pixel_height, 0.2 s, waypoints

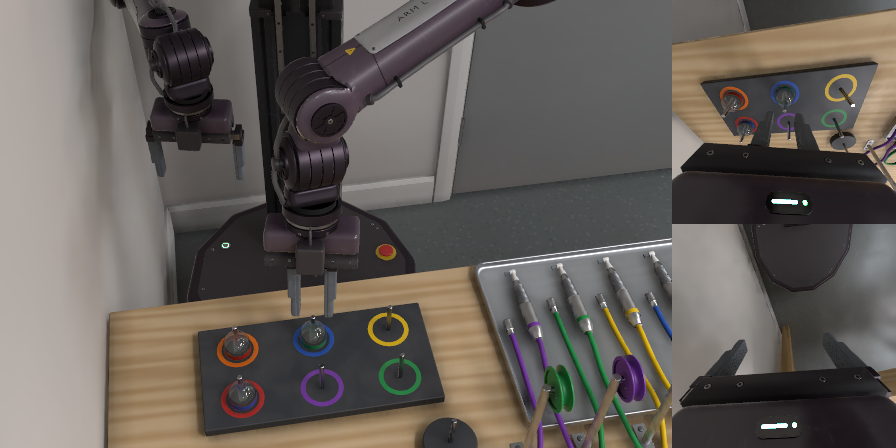R -205 906 941, 0 100 0, 100 0 -5, 110. L -28 859 646, -1 97 -26, 100 0 -5, 30. Camera 947, 0 74 67, 100 0 0

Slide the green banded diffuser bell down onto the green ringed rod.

R199168041 L312313069500500500500
